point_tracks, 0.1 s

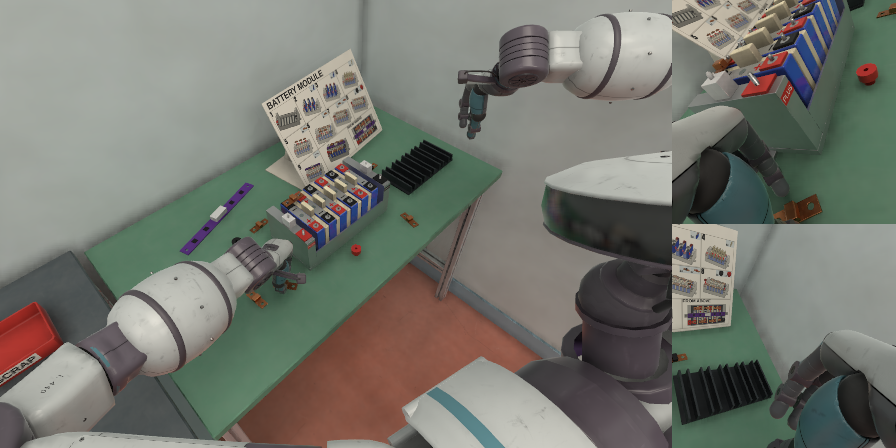R 325 -237 935, 2 67 75, 6 -75 66, 21, tips 21 37 154, 34 79 155, 9 79 155. L -131 139 974, 2 66 75, -8 75 -66, 14, tips 22 -33 153, 23 -82 155, 9 -54 93. Base. Camera 850, -2 -66 -75
0: (482.5, 78.0, 0.846)
1: (471.1, 129.9, 0.922)
2: (468.1, 120.1, 0.949)
3: (0.021, 0.037, 0.154)
4: (0.034, 0.079, 0.155)
5: (0.009, 0.079, 0.155)
10: (276.7, 249.0, 0.884)
11: (281.8, 284.0, 0.963)
12: (284.2, 272.5, 0.985)
13: (0.022, -0.033, 0.153)
14: (0.023, -0.082, 0.155)
15: (0.009, -0.054, 0.093)
base: (0.000, 0.000, 0.000)

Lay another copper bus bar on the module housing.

0: (482.6, 78.0, 0.846)
1: (471.1, 129.9, 0.922)
2: (468.2, 120.0, 0.949)
10: (277.4, 252.0, 0.892)
11: (282.3, 286.6, 0.971)
12: (284.7, 274.7, 0.994)
14: (0.022, -0.083, 0.155)
15: (0.009, -0.054, 0.092)
